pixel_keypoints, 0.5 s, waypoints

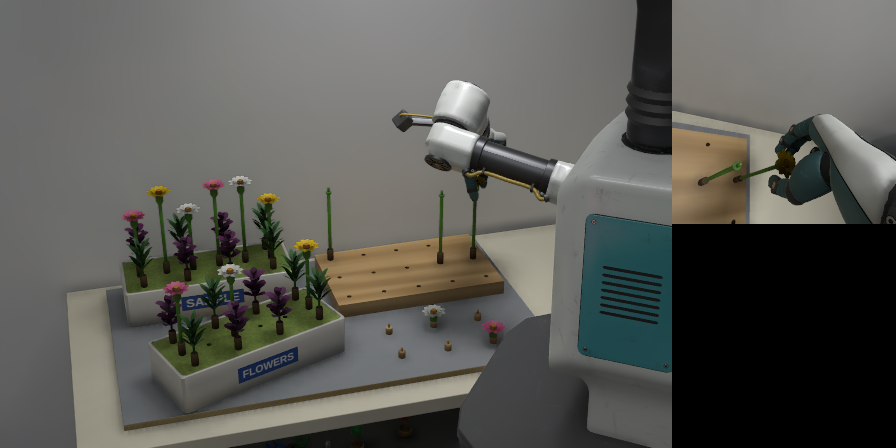R 237 -64 1896, 16 85 49, 26 -52 81, 27, tips 15 25 125, 24 68 126, 7 68 126, -10 40 66, -21 39 60. Base. Camera 989, -2 -89 -46

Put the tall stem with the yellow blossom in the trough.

R630345499637449500640430498t500502500i500498500m500498500r500500500l501500500 B500500500
